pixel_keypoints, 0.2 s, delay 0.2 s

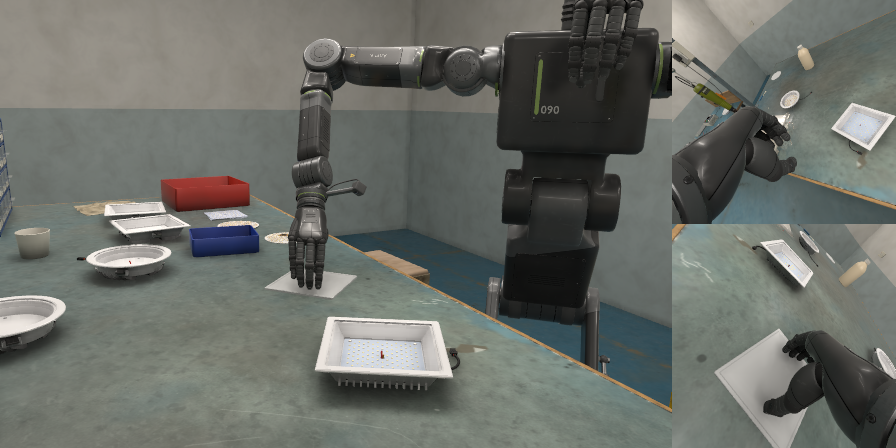R -40 105 1094, -2 98 20, 0 20 -98, 83, tips 15 -3 124, 21 95 125, 4 95 125, -12 96 122, -27 94 107. L 323 -198 704, -12 98 14, 46 -7 89, 27, tips 15 -26 124, 21 -68 125, 4 -67 125, -12 -68 122, -28 -70 109. Camera 363, 1 -97 -22

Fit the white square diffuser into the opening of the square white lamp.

R490489515489564512488584518t500501500i500500500m500500500r500500500l500503499 L759139500743281503741270497t500500500i500500500m500500500r500500500l500500500
